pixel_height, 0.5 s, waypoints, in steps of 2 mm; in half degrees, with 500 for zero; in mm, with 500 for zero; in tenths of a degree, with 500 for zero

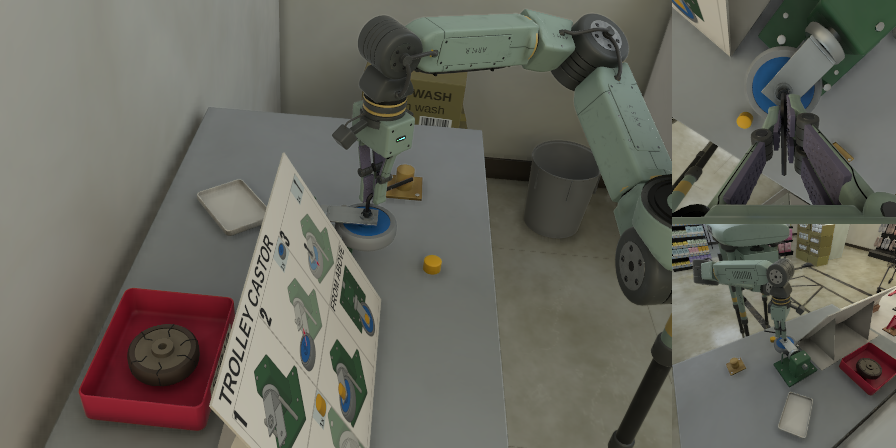R 86 691 933, -1 100 0, -59 0 81, 5. Base. Camera 1653, 2 63 78, 100 -3 0

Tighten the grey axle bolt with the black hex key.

R376198480498636498495 B500500500
